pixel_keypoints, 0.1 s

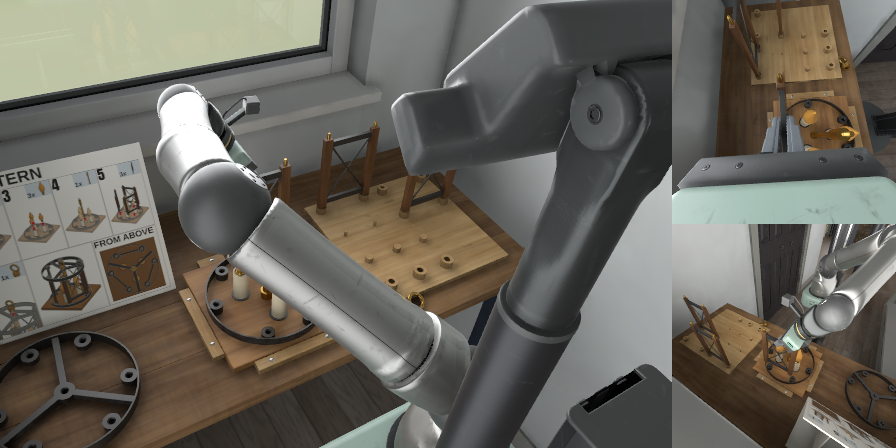R -149 -83 1138, 41 44 80, 52 60 -60, 8. Camera 1719, 10 -74 -67

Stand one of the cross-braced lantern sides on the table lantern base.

R377393500411439498415448502
